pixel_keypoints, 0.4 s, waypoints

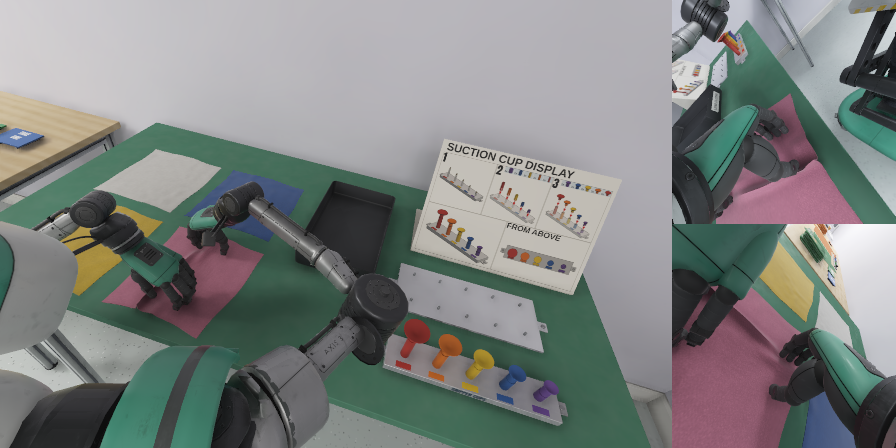R -305 56 791, -10 66 74, -94 -30 15, 47, tips 15 16 124, 21 77 125, 4 77 125, -12 77 121, -28 80 109. L -356 155 674, -13 72 68, -94 -31 15, 47, tips 15 -16 125, 21 -77 125, 4 -80 125, -12 -81 122, -28 -83 109. Base. Camera 619, 11 -74 -67

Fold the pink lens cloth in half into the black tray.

R366485505387540505366529503t502501501i500500501m500500501r500500500l500500500 L319557504315601505351622502t500510500i500484500m500488501r500493500l500494500 B500500500
